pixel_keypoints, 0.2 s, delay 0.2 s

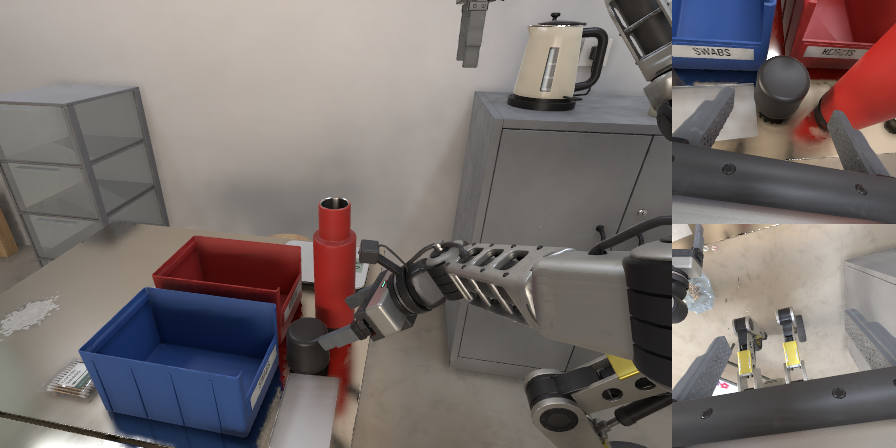R 208 -267 621, 0 89 46, 20 -45 87, 110. L 9 151 613, -69 44 58, 41 -42 81, 91. Camera 523, 0 -89 -46

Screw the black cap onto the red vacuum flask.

R628149519618283519610269517 L548614532505620526477686529
